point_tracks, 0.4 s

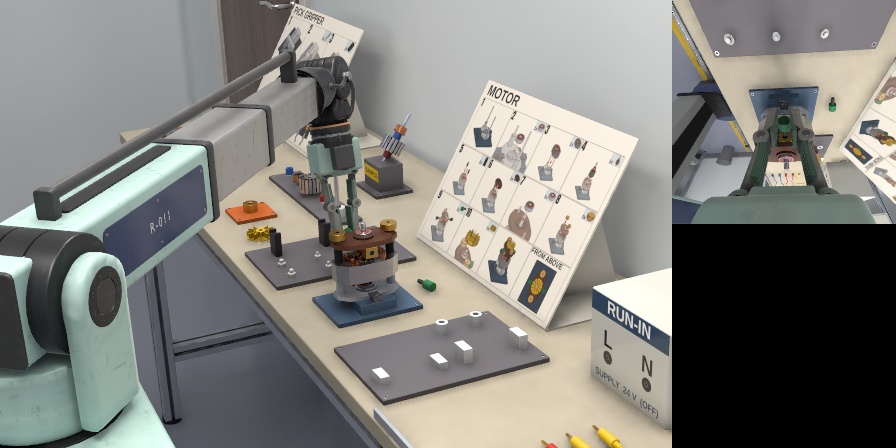R 14 2 1758, 15 98 13, 93 -19 33, 15. Base. Camera 729, -6 -93 -36
0: (332.4, 148.5, 1.742)
1: (333.7, 226.1, 1.752)
2: (354.1, 222.0, 1.763)
base: (0.000, 0.000, 0.000)

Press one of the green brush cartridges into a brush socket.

0: (336.1, 150.9, 1.728)
1: (341.4, 228.2, 1.742)
2: (353.2, 225.8, 1.748)
